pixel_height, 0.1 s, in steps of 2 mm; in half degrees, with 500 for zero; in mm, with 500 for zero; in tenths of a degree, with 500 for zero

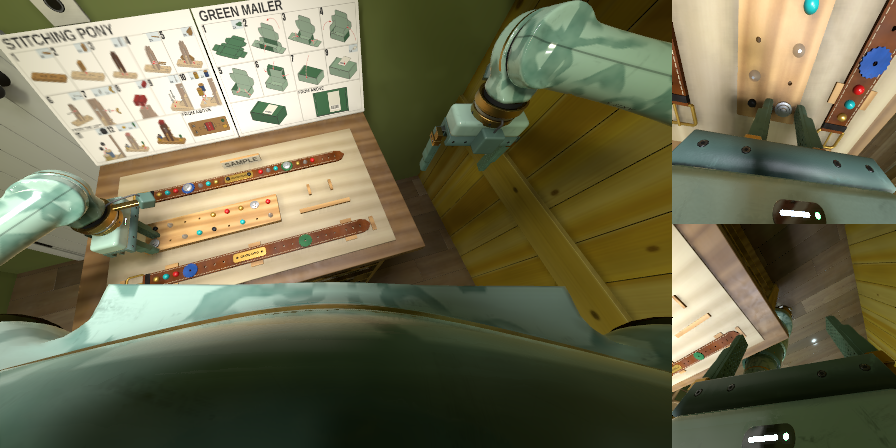R 242 370 298, 0 100 -1, 100 0 -1, 110. L -446 516 179, 0 100 -1, 28 -1 -96, 31. Base. Camera 1398, 0 91 40, 100 0 0

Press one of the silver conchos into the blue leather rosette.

R453163514 L151241441500500500469 B500500500
